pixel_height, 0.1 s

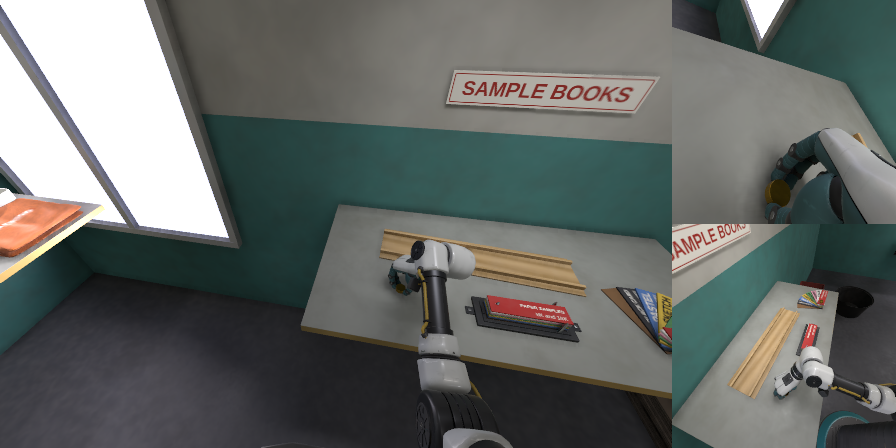R 188 644 478, 1 100 0, -59 0 80, 20, tips 15 28 124, 24 63 126, 6 63 125, -10 40 61, -21 40 55. Base. Camera 662, 0 64 77, 100 0 0

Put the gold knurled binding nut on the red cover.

R400283031500500500485t501514496i499492498m500493497r500500498l500500498 B500500500
